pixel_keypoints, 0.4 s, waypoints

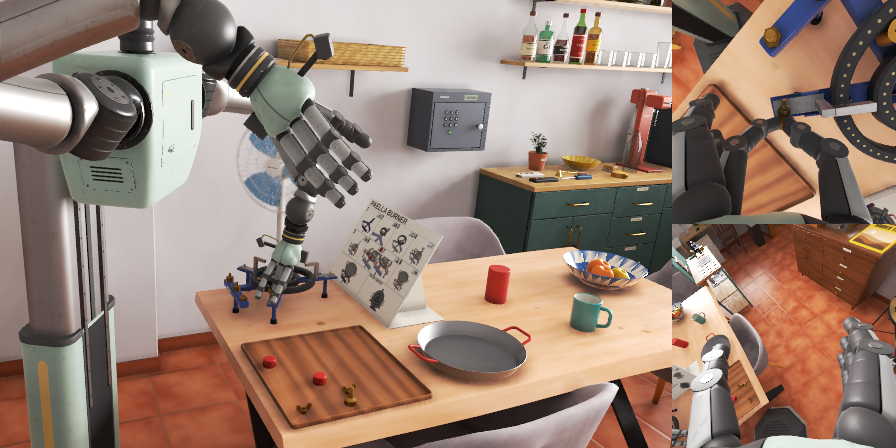R 23 -81 771, 76 62 20, -14 46 -87, 126, tips 0 -75 145, 23 74 147, 0 74 147, -23 74 147. L -156 183 1703, -26 94 22, 33 -12 94, 0, tips 0 5 143, 23 -78 145, 0 -8 146, -23 -83 143. Base. Camera 789, 6 -95 -29

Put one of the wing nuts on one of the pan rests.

R442306500523371500510437500 L453539501t500470479i500500500m500549454r500495496 B500500500
